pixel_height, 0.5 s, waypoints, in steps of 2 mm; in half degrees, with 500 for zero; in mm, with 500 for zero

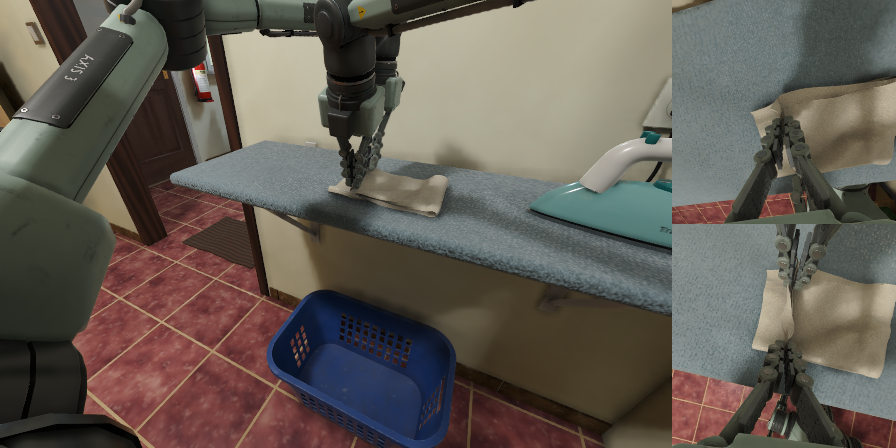R 34 186 465, 8 93 37, 90 9 -43, 2. L 74 189 566, -3 100 2, 90 3 -44, 3. Camera 1090, 0 53 85, 100 0 0

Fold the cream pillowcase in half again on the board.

R350178450502499502498 L365161448500500500503
